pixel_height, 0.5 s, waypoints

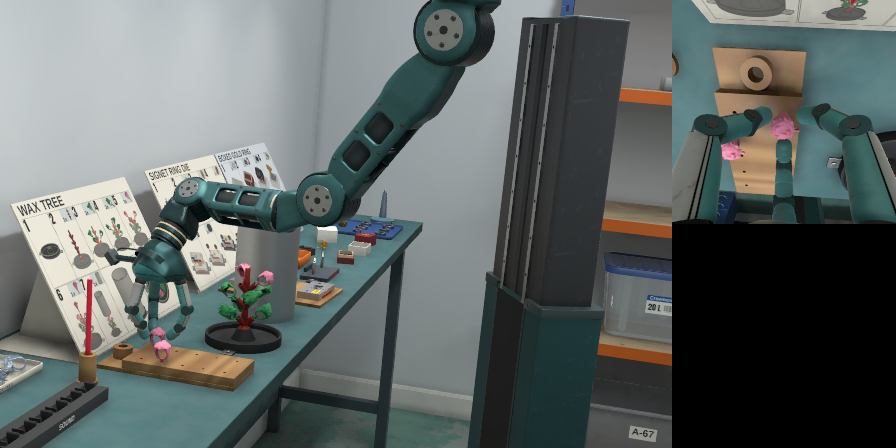R -280 514 1582, -1 100 -4, 67 4 74, 33, tips 0 -23 152, 20 12 152, -25 14 153. Base. Camera 570, 2 19 98, 100 -8 0

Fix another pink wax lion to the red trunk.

R155328057500500500478t500504500i496498500m505497499 B500500500
